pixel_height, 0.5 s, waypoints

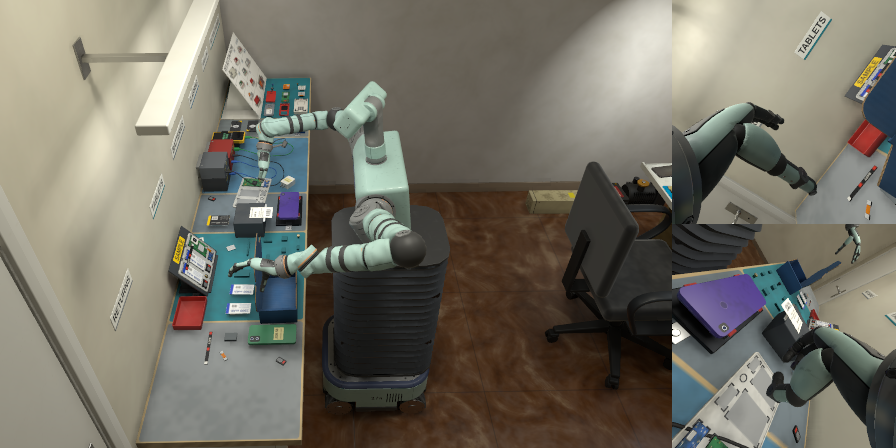R -297 1355 1795, -22 97 -6, 0 -6 -100, 9, tips 14 23 91, 14 55 92, 5 36 63. L -253 1174 1084, -56 83 -6, 82 55 -16, 81, tips 13 10 103, 18 -89 104, 3 -89 105. Base. Camera 1450, 0 66 75, 100 0 0

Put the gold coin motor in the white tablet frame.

R284207087501496494501t500500500i500500499m500500500 L246280276 B500500500
